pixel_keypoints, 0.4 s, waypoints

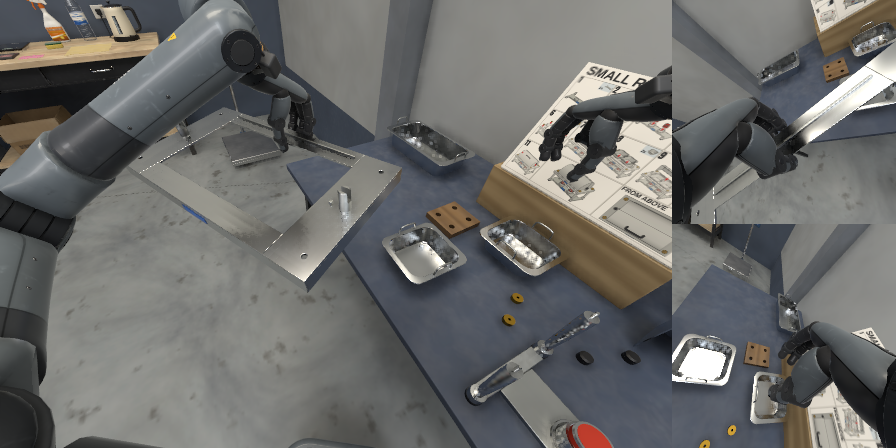R 385 -104 447, 0 69 72, -6 -72 69, 44, tips 17 17 123, 26 77 125, 6 77 125, -13 40 67. L -86 -162 514, -6 74 67, -60 51 -62, 33, tips 17 -25 124, 26 -74 124, 6 -74 124, -15 -74 121. Base. Camera 603, 0 -70 -71

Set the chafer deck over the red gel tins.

R780294499t500500500i500500500r500500500 L453269498449378505461370487t503471490i499516497m500509498r500504499 B387500500
